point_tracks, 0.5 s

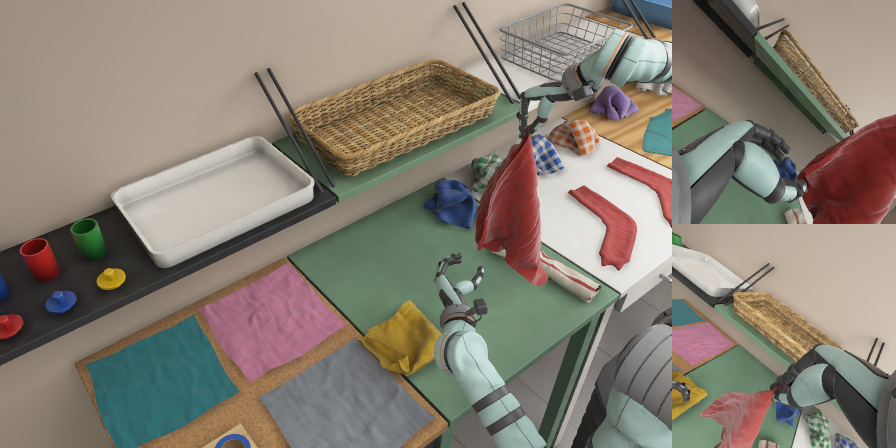R 349 -168 1084, -19 83 53, -65 -51 56, 0, tips 11 35 105, 17 40 105, 2 41 106. L 260 80 1151, 66 -54 52, 75 41 -53, 38, tips 13 -14 104, 18 -65 105, 4 -65 105. Base. Camera 1028, -4 -76 -65
0: (549.0, 69.2, 1.020)
1: (528.6, 134.2, 1.078)
2: (519.6, 129.6, 1.090)
3: (0.011, 0.035, 0.105)
4: (0.017, 0.040, 0.105)
5: (0.002, 0.041, 0.106)
10: (432.2, 301.3, 1.089)
11: (480.5, 270.5, 1.135)
12: (455.0, 257.4, 1.166)
13: (0.013, -0.014, 0.104)
14: (0.018, -0.065, 0.105)
15: (0.004, -0.065, 0.105)
base: (0.000, 0.000, 0.000)

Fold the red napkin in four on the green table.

0: (549.0, 69.1, 1.020)
1: (528.6, 134.2, 1.078)
2: (519.6, 129.6, 1.090)
3: (0.015, 0.054, 0.097)
4: (0.016, 0.026, 0.099)
5: (0.004, 0.033, 0.102)
10: (435.6, 294.0, 1.119)
11: (481.4, 259.8, 1.161)
12: (455.7, 247.7, 1.191)
